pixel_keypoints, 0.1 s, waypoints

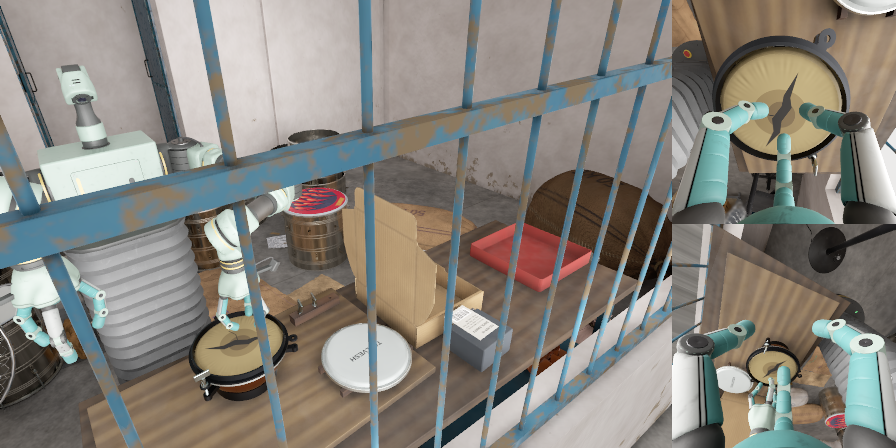R -438 187 684, 6 89 46, -48 -38 79, 74, tips 0 -45 146, 39 22 147, -39 22 147. L -209 224 972, 6 88 48, 90 15 -40, 41, tips 0 29 147, 25 -14 147, -25 -14 146. Base. Camera 822, -6 -88 -46

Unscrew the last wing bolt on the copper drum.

R208578500235693503236644498t500500500i500501500m500501500 L374608432391682429378665442t500500499i499500500m500500500 B500500500
